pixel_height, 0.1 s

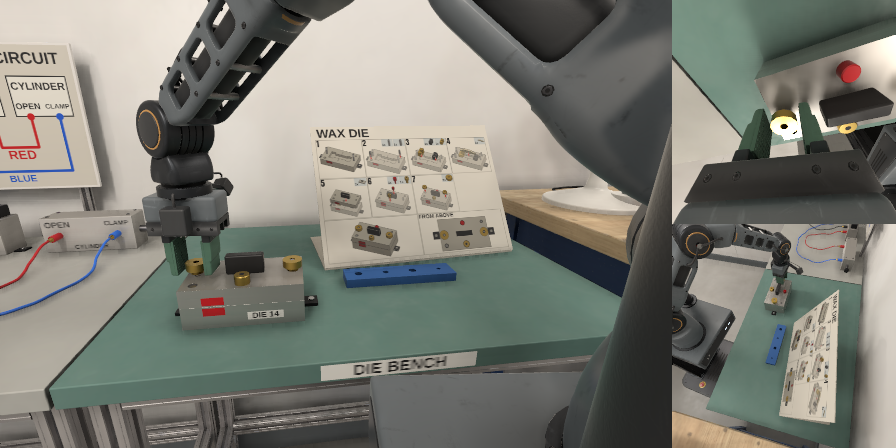R -207 196 442, 0 100 0, 100 0 1, 36. Base. Camera 276, 0 30 95, 100 1 0

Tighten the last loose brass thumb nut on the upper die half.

R195262080500500500464 B500500500
